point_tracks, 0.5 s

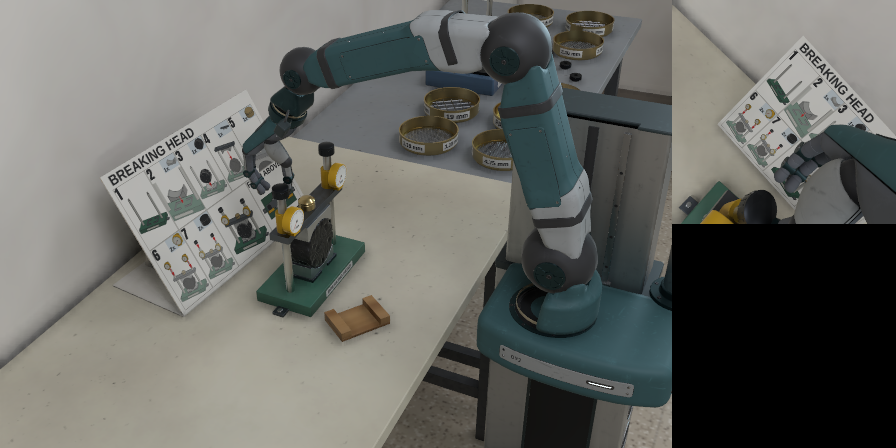R -109 -67 1493, 23 86 46, -85 -5 52, 34, tips 8 26 123, 21 75 125, 4 74 125. Base. Camera 1013, -5 -83 -56
0: (255.4, 123.9, 1.438)
1: (286.2, 185.7, 1.479)
2: (261.6, 184.9, 1.507)
3: (0.008, 0.026, 0.123)
4: (0.021, 0.075, 0.125)
5: (0.004, 0.074, 0.125)
base: (0.000, 0.000, 0.000)

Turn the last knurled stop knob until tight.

0: (241.6, 131.6, 1.419)
1: (276.4, 193.2, 1.459)
2: (246.5, 193.1, 1.490)
3: (0.016, 0.017, 0.125)
4: (0.021, 0.074, 0.125)
base: (0.000, 0.000, 0.001)
